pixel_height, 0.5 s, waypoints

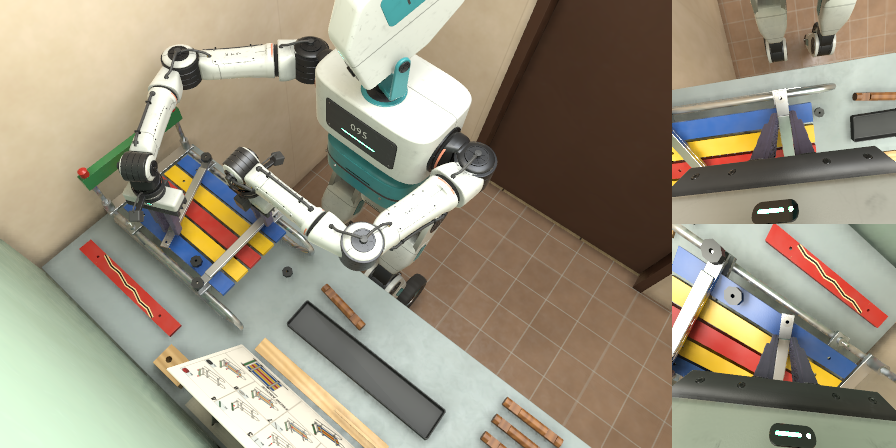R -404 1112 583, 0 100 -3, -97 0 25, 22. L -168 1101 609, 6 100 7, 76 0 -65, 22. Base. Camera 1255, 1 88 47, 100 -2 0

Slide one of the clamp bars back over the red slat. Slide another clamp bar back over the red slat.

R143212156494539503491 L262215157501498501491 B500500500
